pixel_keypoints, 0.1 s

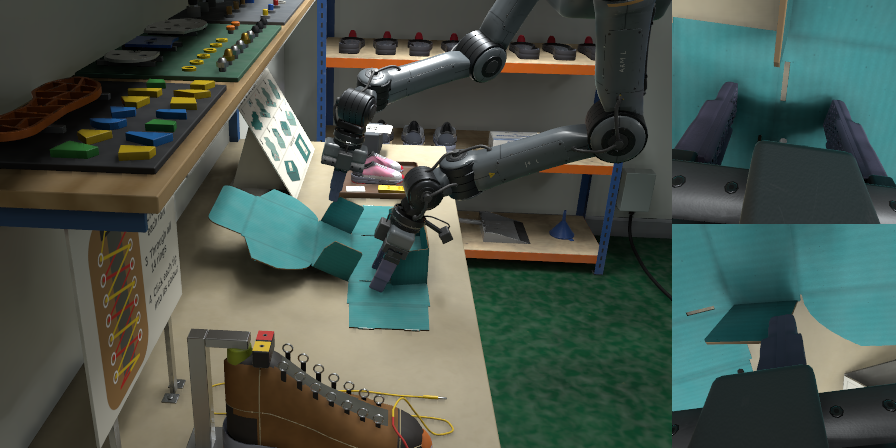R -4 -67 1688, -23 88 40, -97 -22 -7, 0. L 88 103 1522, -38 82 42, 11 -41 91, 75. Base. Camera 739, 1 -91 -41

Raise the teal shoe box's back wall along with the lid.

R525381500515456500504452500 L570511503546567503544600503 B500500500
